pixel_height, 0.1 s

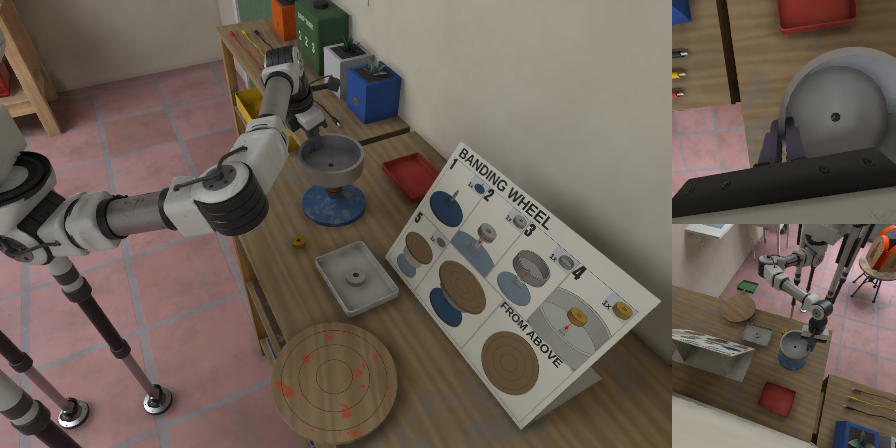R -50 624 897, 25 96 16, 54 1 -84, 7. Base. Camera 766, 0 71 71, 100 0 0

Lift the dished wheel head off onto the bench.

R298142141499494499493 B500500500
